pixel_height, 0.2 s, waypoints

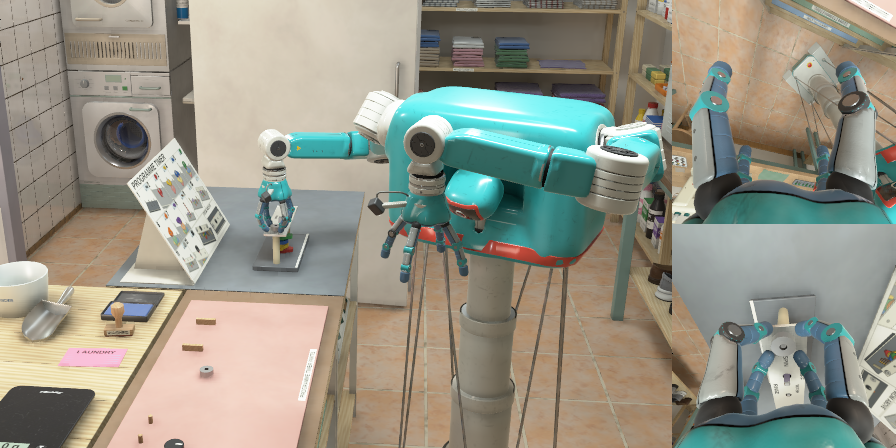R -153 780 2043, -1 100 0, -58 0 81, 37, tips 0 -25 123, 25 0 123, 0 25 123, -25 0 123. L 151 573 1333, 0 100 0, -86 0 51, 126, tips 0 73 123, 73 0 123, 0 -73 123, -73 0 123. Base. Camera 902, 0 35 93, 100 0 0

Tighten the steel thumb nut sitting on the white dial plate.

R275224123500444500500t500500500i500500500m500499500r501500500 L423260329500500500500 B500500500
